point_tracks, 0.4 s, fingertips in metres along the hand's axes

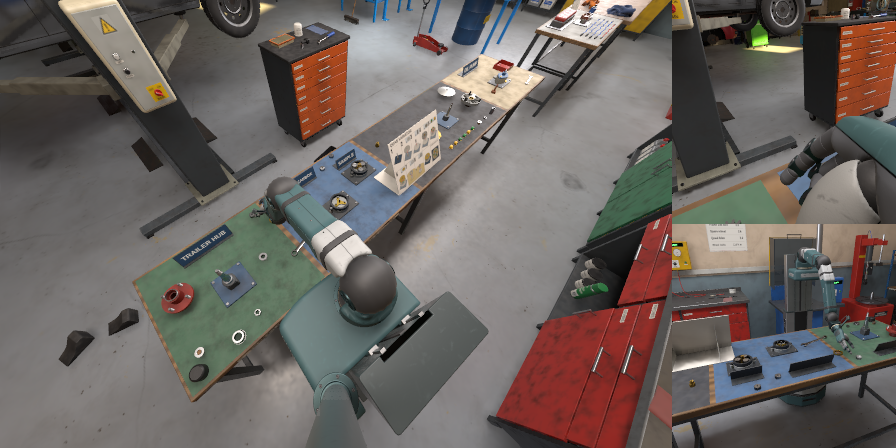R -396 -77 1149, -70 30 64, 7 -87 49, 41, tips 15 9 124, 15 85 125, 6 44 74. Base. Camera 1850, 0 -52 -86
0: (269.8, 199.4, 1.072)
1: (256.3, 213.1, 1.135)
2: (259.2, 203.2, 1.164)
3 thumb: (0.015, 0.009, 0.124)
4 index: (0.015, 0.085, 0.125)
5 middle: (0.006, 0.044, 0.074)
base: (0.000, 0.000, 0.000)

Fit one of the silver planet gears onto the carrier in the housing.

0: (264.0, 203.7, 1.100)
1: (251.5, 216.5, 1.163)
2: (253.4, 208.4, 1.187)
3 thumb: (0.015, 0.015, 0.124)
4 index: (0.015, 0.076, 0.125)
5 middle: (0.006, 0.044, 0.073)
